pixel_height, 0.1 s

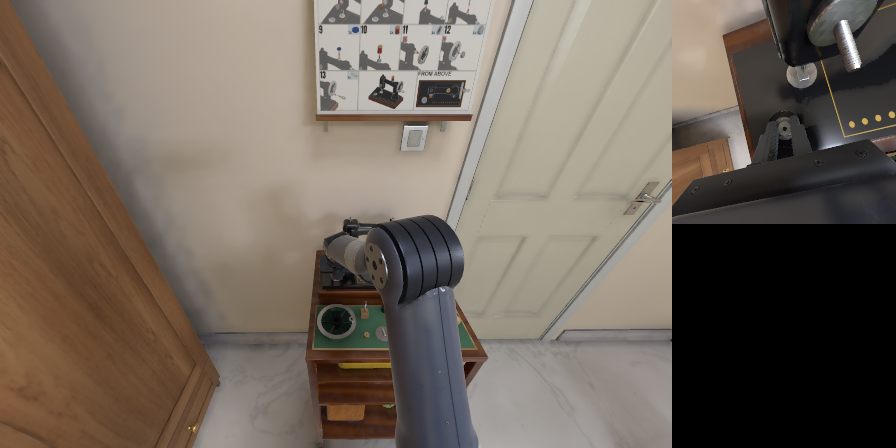R 4 575 580, -1 90 44, 100 1 2, 20. Base. Head 0 32. Camera 644, 0 53 85, 100 0 0

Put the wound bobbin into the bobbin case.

R336274068500500500494
